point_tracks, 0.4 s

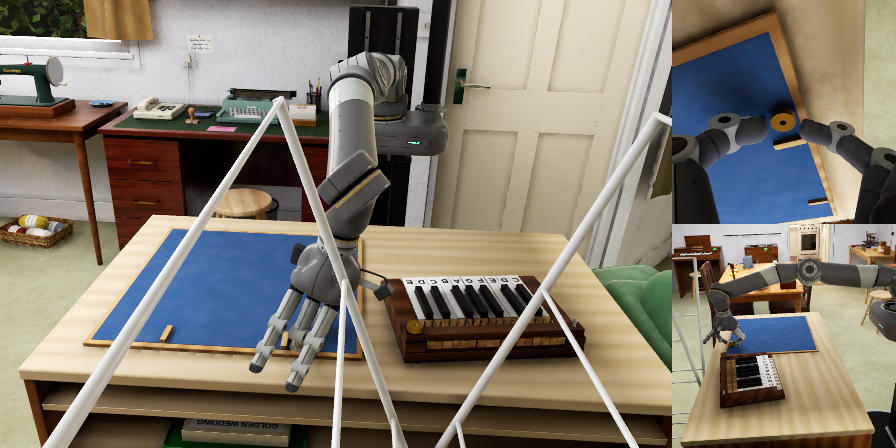R -42 187 894, -24 87 44, -39 33 -86, 28, tips 0 -27 158, 30 125 157, 0 24 160, -30 125 157. Base. Camera 570, 3 -91 -42
0: (326.5, 276.4, 0.841)
1: (315.5, 329.1, 0.915)
2: (302.9, 343.7, 0.874)
3: (0.000, -0.027, 0.158)
4: (0.030, 0.125, 0.157)
5: (0.000, 0.024, 0.160)
6: (-0.030, 0.125, 0.157)
base: (0.000, 0.000, 0.000)

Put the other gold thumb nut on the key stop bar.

0: (326.0, 278.8, 0.843)
1: (315.1, 331.3, 0.916)
2: (302.5, 345.8, 0.876)
3: (0.000, -0.027, 0.157)
5: (0.000, 0.025, 0.160)
6: (-0.030, 0.124, 0.157)
